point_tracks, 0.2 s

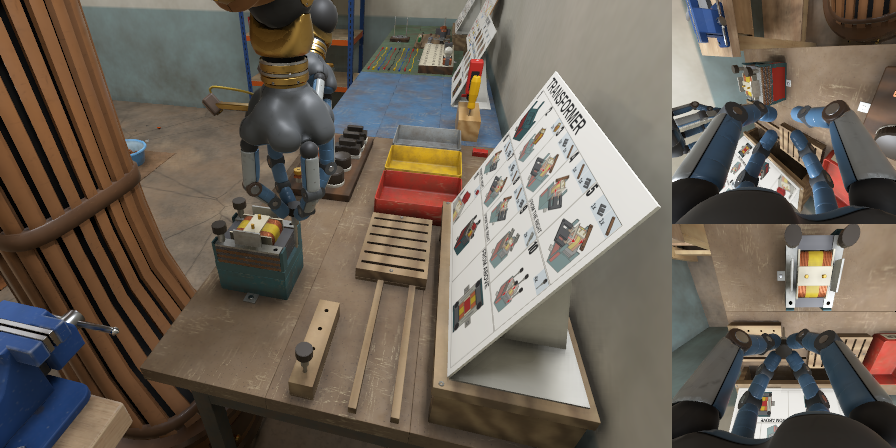R -63 -31 603, 1 82 57, 86 -30 42, 19, tips 0 -20 178, 19 0 178, 0 18 178, -19 0 178. L -85 -196 863, -17 97 -15, -56 3 83, 35, tips 0 28 179, 27 0 179, 0 -28 179, -28 0 178. Base. Camera 542, 0 -82 -58
0: (287.9, 126.6, 0.534)
1: (282.0, 206.1, 0.595)
2: (305.0, 199.0, 0.611)
3: (0.000, -0.020, 0.178)
4: (0.019, 0.000, 0.178)
5: (0.000, 0.018, 0.178)
6: (-0.019, 0.000, 0.178)
10: (305.8, 81.6, 0.881)
11: (289.6, 135.2, 0.886)
12: (301.9, 129.7, 0.840)
13: (0.000, 0.028, 0.179)
14: (0.027, 0.000, 0.179)
15: (0.000, -0.028, 0.179)
16: (-0.028, 0.000, 0.178)
base: (0.000, 0.000, 0.000)

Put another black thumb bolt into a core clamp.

0: (284.2, 113.2, 0.575)
1: (283.1, 187.5, 0.639)
2: (296.3, 183.7, 0.649)
3: (0.000, -0.014, 0.175)
4: (0.008, 0.000, 0.172)
5: (0.000, 0.007, 0.173)
6: (-0.008, 0.000, 0.173)
10: (305.9, 81.4, 0.881)
11: (289.7, 135.1, 0.886)
12: (302.1, 129.5, 0.840)
13: (0.000, 0.027, 0.179)
14: (0.028, 0.000, 0.179)
16: (-0.027, 0.000, 0.179)
